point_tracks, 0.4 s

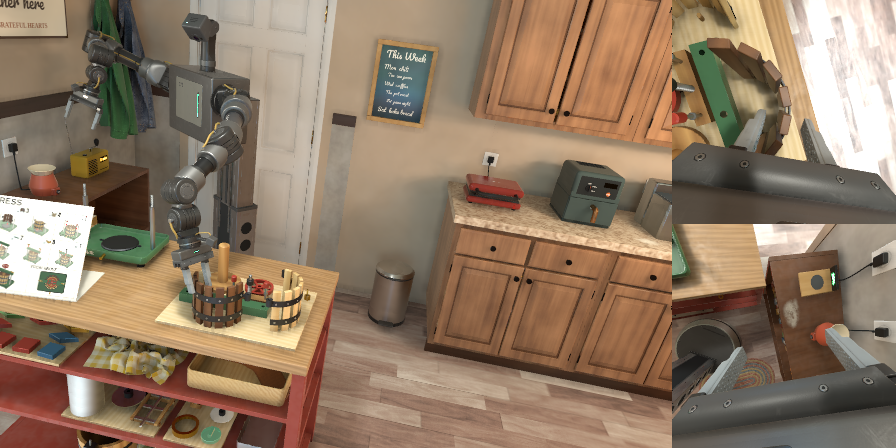R -1081 -437 2056, -41 89 18, -91 -41 -4, 110. L -404 184 1441, 17 97 16, -62 23 -75, 50. Base. Camera 908, 13 -92 -38
0: (88.7, 93.1, 2.034)
1: (93.9, 126.2, 2.058)
2: (65.4, 113.4, 2.054)
10: (189.8, 245.9, 1.422)
11: (188.8, 288.9, 1.415)
12: (208.4, 281.1, 1.467)
base: (0.000, 0.000, 0.000)

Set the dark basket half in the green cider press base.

10: (190.5, 249.5, 1.424)
11: (189.5, 292.4, 1.417)
12: (209.0, 284.5, 1.469)
